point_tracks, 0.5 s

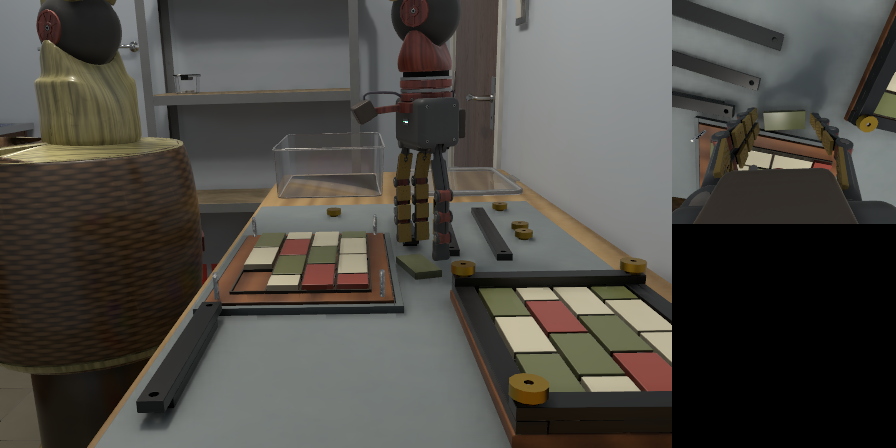R 117 17 802, 4 97 24, 24 22 -94, 84. Camera 268, -3 -97 -24
0: (425.0, 144.0, 0.773)
1: (410.9, 227.1, 0.851)
2: (441.0, 246.7, 0.753)

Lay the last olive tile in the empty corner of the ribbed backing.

0: (423.1, 154.5, 0.776)
1: (409.5, 236.6, 0.852)
2: (438.6, 256.7, 0.757)
